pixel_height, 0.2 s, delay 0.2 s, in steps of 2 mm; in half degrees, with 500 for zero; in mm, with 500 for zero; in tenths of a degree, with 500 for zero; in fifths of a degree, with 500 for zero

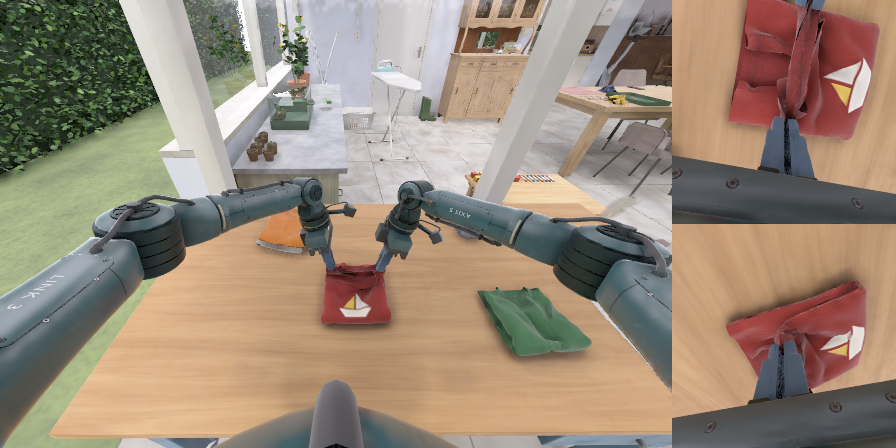R 117 488 431, -27 96 -11, -5 -13 -99, 4. L -14 488 436, 25 96 -15, -6 -14 -99, 3. Base. Head 0 39. Camera 1385, 0 63 78, 100 0 0

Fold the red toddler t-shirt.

R378269432498500500499 L330267433498499500499 B500500500 E500500
